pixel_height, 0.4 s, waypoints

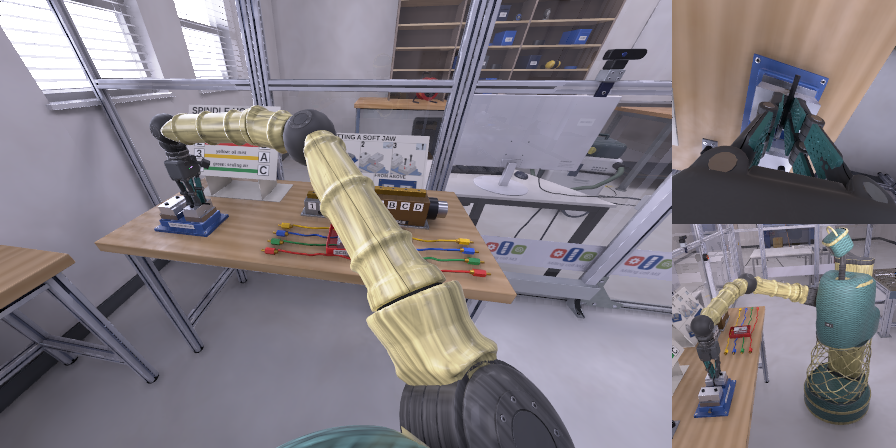R -495 369 705, 0 100 0, -16 0 -99, 14. Base. Head -42 34. Camera 480, 0 56 83, 100 0 0

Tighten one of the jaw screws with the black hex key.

R195199106500499499507 B500500501
